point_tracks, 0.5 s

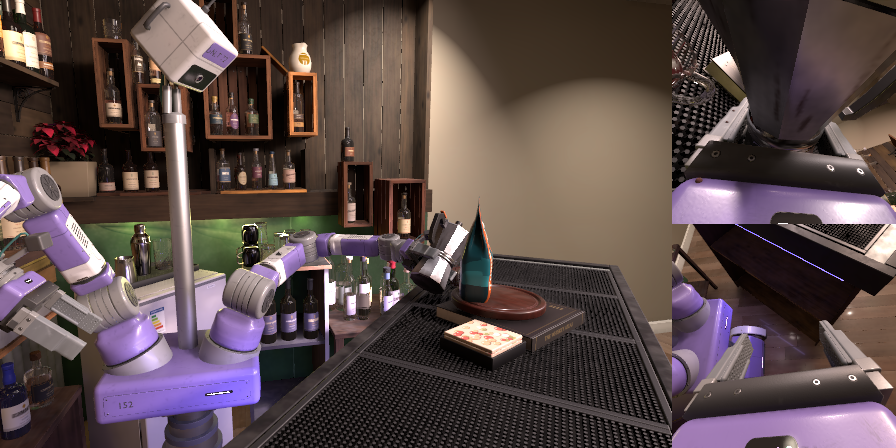R -396 172 623, 71 63 31, 32 10 -94, 94. L 280 107 1056, 51 16 -85, -60 -64 -48, 84. Camera 360, -1 -99 -15
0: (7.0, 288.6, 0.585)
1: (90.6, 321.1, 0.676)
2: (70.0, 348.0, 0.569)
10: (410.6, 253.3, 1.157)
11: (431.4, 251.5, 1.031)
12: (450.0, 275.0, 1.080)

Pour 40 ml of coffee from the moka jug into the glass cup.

0: (6.3, 288.7, 0.585)
1: (90.1, 321.1, 0.676)
2: (69.5, 348.0, 0.569)
10: (410.9, 252.5, 1.158)
11: (432.1, 251.3, 1.033)
12: (449.1, 273.0, 1.077)
